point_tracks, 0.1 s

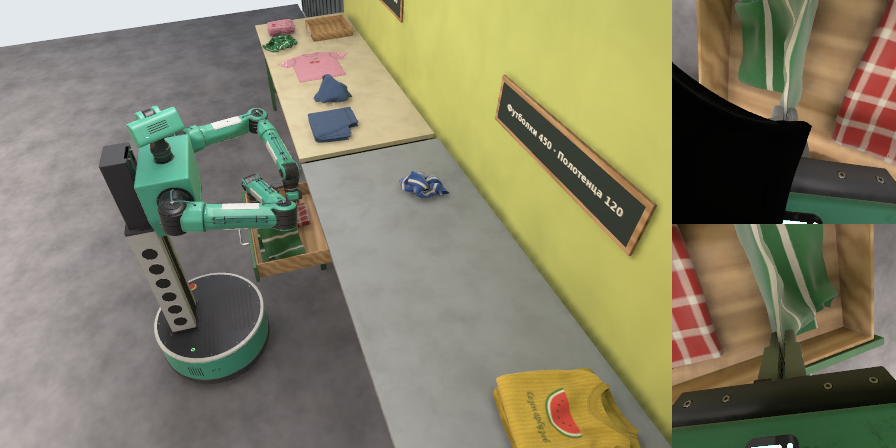R -318 3 2209, 25 87 42, 16 39 -91, 4. L -194 -42 2221, 5 92 40, -22 -38 90, 4. Base. Camera 2297, -6 -73 -68
0: (257.3, 200.1, 2.159)
1: (265.5, 222.5, 2.220)
2: (265.7, 224.6, 2.199)
10: (290.5, 189.2, 2.173)
11: (292.5, 212.9, 2.231)
12: (293.2, 214.8, 2.210)
base: (0.000, 0.000, 0.000)

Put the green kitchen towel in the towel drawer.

0: (257.4, 200.4, 2.192)
1: (265.6, 222.8, 2.250)
2: (265.7, 224.5, 2.230)
10: (290.0, 189.8, 2.210)
11: (292.3, 213.4, 2.264)
12: (292.9, 214.9, 2.246)
